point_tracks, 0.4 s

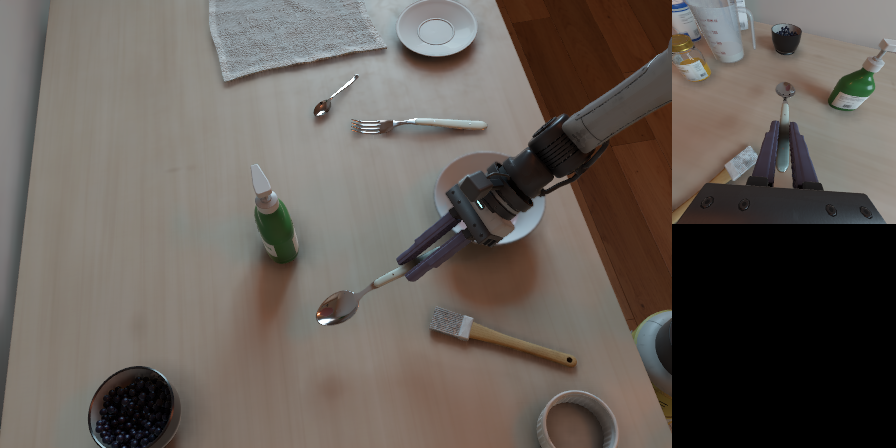R 99 55 798, -67 61 43, -41 -78 46, 14. Camera 828, -7 -48 -88
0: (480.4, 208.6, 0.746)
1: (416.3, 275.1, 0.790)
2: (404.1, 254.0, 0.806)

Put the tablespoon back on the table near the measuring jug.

0: (436.0, 280.2, 0.769)
1: (362.7, 330.2, 0.803)
2: (357.3, 316.8, 0.812)
